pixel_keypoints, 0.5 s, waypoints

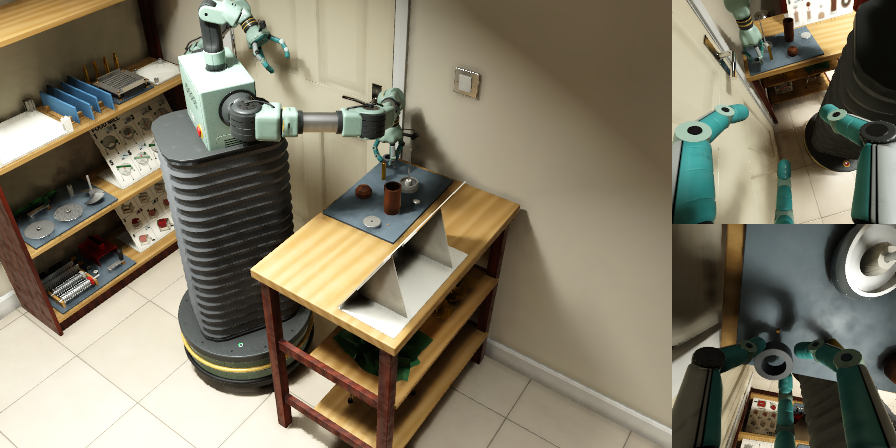R 193 -233 2348, 2 78 63, -78 41 -47, 40, tips 0 -32 147, 19 11 144, -25 17 146. L -227 -592 2389, 55 84 -3, -51 30 -81, 90, tips 0 53 147, 46 -26 147, -46 -26 147. Base. Camera 2183, -2 -77 -63

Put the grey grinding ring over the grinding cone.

R555328458565366461547375465t500502499i506504501m500496499 L420219500428261498447257502t500500499i500500500m500500500 B500500500
